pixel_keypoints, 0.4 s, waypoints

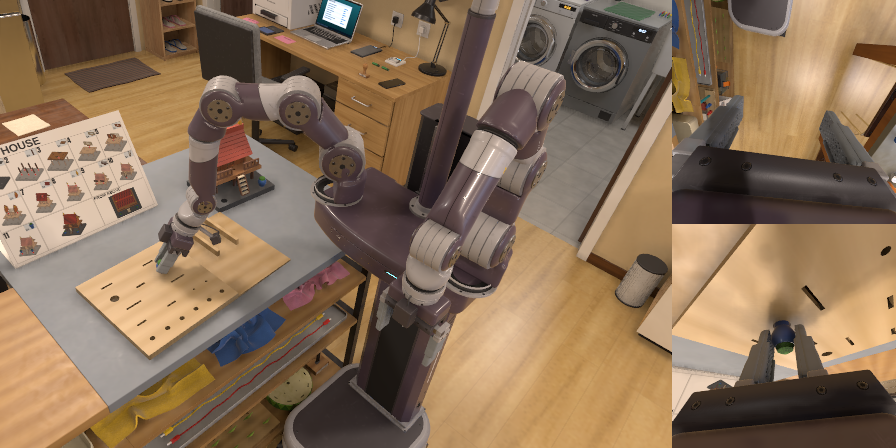R -456 105 1343, -55 75 36, 36 61 -70, 27. L 125 205 913, -12 77 62, 73 50 -48, 94. Base. Camera 1013, 11 -77 -63

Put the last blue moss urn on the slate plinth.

R346496488326544481326551495 L583601500594699500544642500 B500500500
